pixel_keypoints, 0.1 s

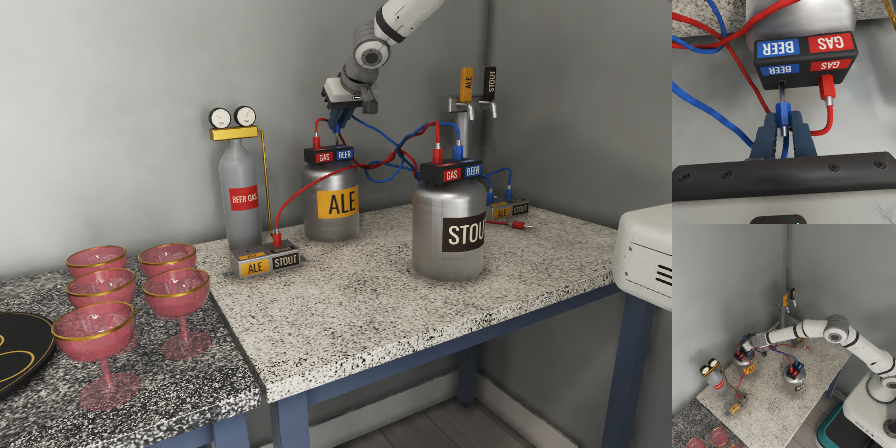R 3 -235 1078, -29 49 82, -89 18 -42, 16. Camera 375, -4 -95 -31

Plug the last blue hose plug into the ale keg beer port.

R517295501504350498496351504
